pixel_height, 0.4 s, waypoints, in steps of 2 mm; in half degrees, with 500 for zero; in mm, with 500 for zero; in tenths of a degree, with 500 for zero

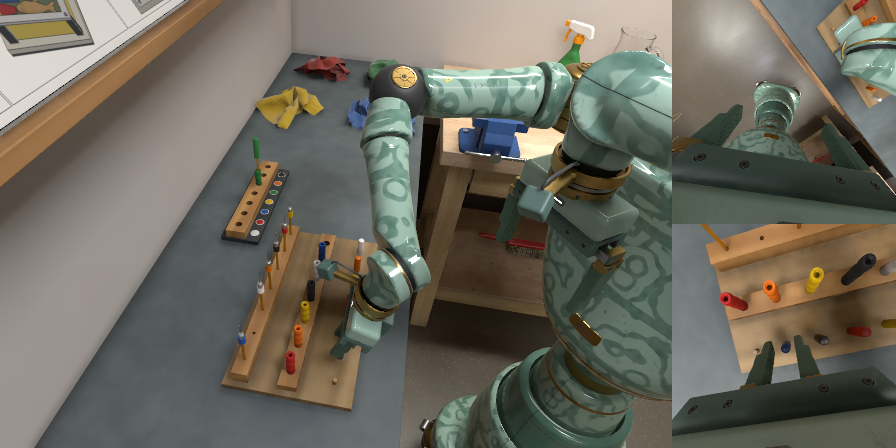R 37 668 447, -34 94 6, 18 0 98, 28. L 258 388 372, 0 100 0, -41 0 91, 110. Base. Camera 1587, 3 67 74, 100 -4 0

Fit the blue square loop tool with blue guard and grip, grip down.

R339348448500500500500 L538264599
